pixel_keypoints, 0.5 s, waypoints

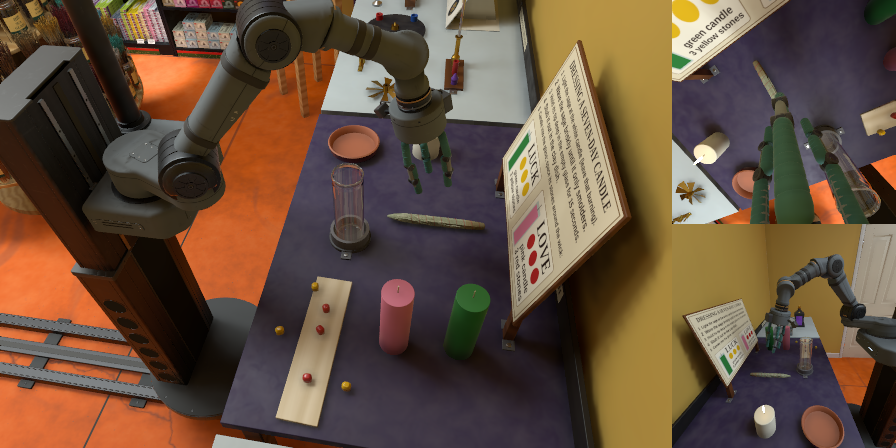R 202 -97 1041, 29 64 71, 4 74 -68, 56. Base. Camera 914, -5 -65 -76

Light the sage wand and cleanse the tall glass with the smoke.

R633430597629468589630504596 B500500500
